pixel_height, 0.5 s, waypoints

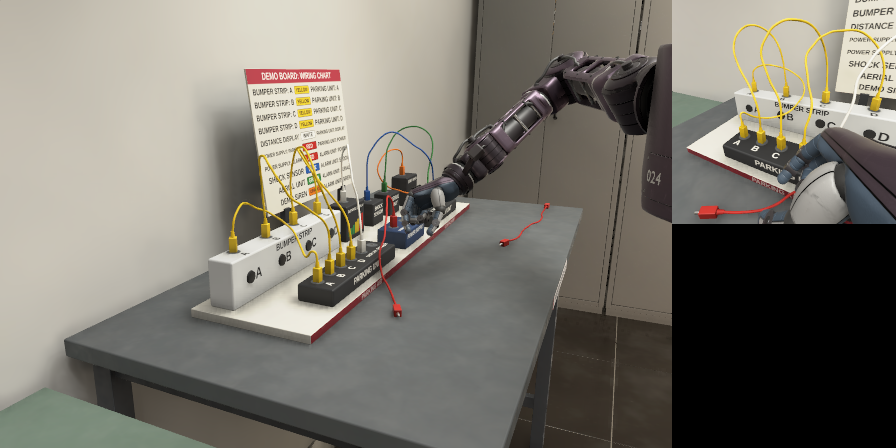R 151 277 996, -22 75 -62, -94 -1 33, 16, tips 13 19 104, 13 59 105, 5 36 62, -8 34 55, -18 33 50. Base. Camera 396, 0 26 97, 100 1 0

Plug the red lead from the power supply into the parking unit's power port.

R401270066506462495501t500500500i500500500m500500500r499500500l501500499 B500500500
